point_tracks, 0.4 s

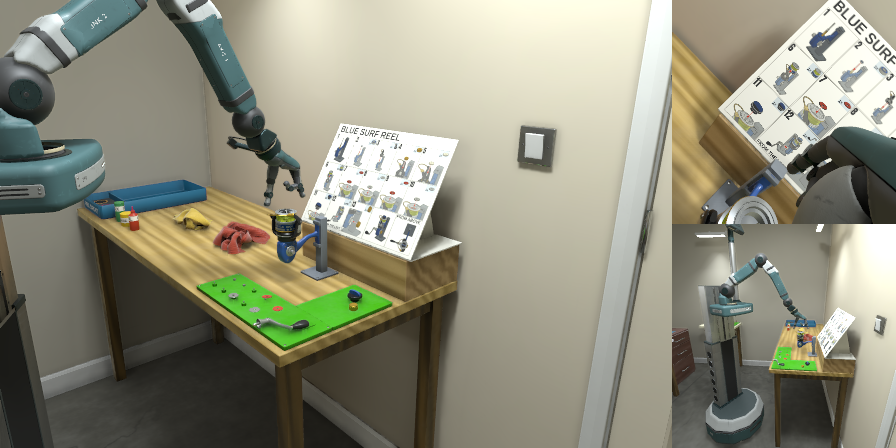R -131 -69 1368, 0 95 31, 72 -21 66, 71, tips 15 -11 123, 16 106 124, 6 44 79. Base. Camera 1391, 0 -95 -30
0: (283.1, 150.5, 1.331)
1: (270.5, 199.8, 1.338)
2: (298.0, 193.4, 1.398)
3: (0.015, -0.011, 0.123)
4: (0.016, 0.106, 0.124)
5: (0.006, 0.044, 0.079)
base: (0.000, 0.000, 0.000)

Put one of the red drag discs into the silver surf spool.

0: (285.2, 151.0, 1.327)
1: (275.4, 199.7, 1.340)
2: (297.4, 194.7, 1.388)
3: (0.015, 0.004, 0.123)
4: (0.015, 0.094, 0.126)
5: (0.006, 0.043, 0.074)
